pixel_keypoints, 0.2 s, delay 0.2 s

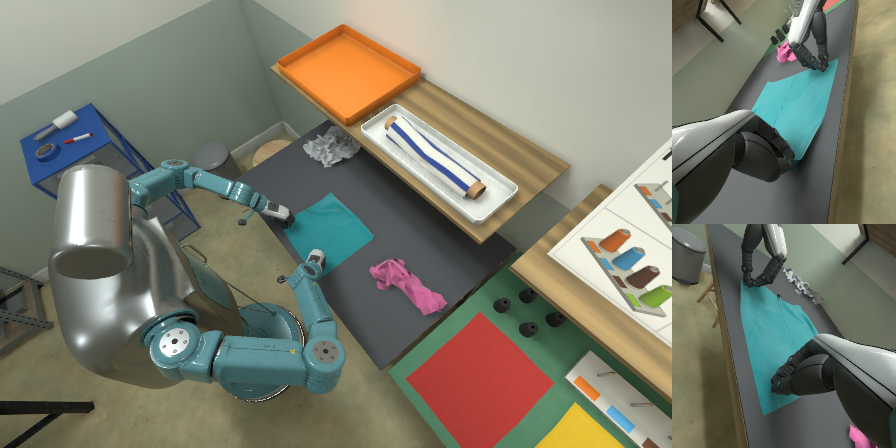R -61 160 1144, 14 47 87, 23 -87 44, 0, tips 15 43 125, 22 52 126, 4 49 126. L -198 5 1238, 13 50 86, -99 2 14, 0, tips 15 -44 122, 20 -54 124, 5 -52 123. Base. Camera 1073, -13 -49 -86

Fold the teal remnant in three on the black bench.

R476545498482568498483560498t504530487i497479491m501490495 L440476500t504480491i499514494m500504498
